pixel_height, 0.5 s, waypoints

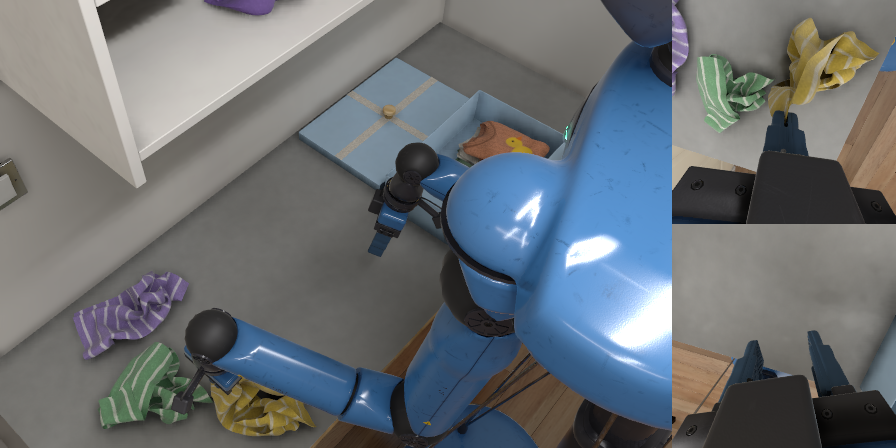R 103 1147 855, -23 97 0, 27 6 96, 50. L -182 1133 548, -8 98 19, 76 18 -62, 2. Base. Camera 1333, 1 79 61, 100 -1 0

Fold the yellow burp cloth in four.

R379227186491474509500 L229341267505499512498 B500500500
